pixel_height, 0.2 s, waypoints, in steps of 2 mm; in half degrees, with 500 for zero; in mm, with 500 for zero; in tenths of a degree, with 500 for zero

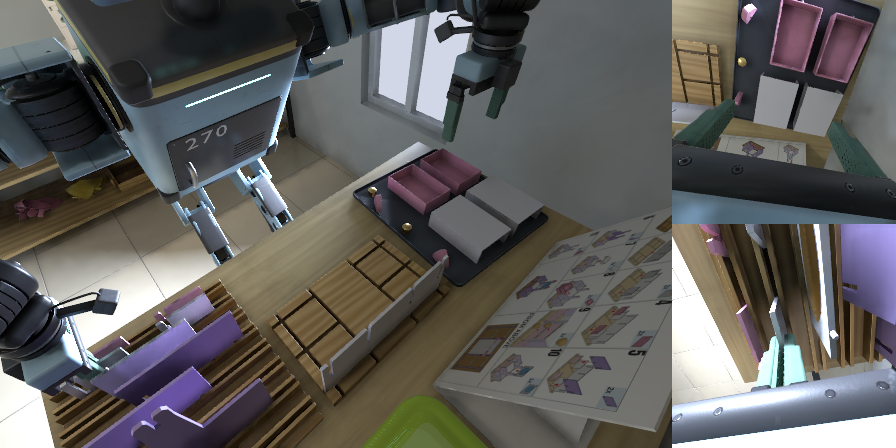R -381 501 178, 0 100 0, 66 0 -75, 4. L 230 323 539, 0 100 0, 81 0 58, 110. Base. Camera 1322, -3 73 68, 100 4 0

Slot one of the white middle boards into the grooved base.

R083363424500500500496 L471121499500498500500 B500500500
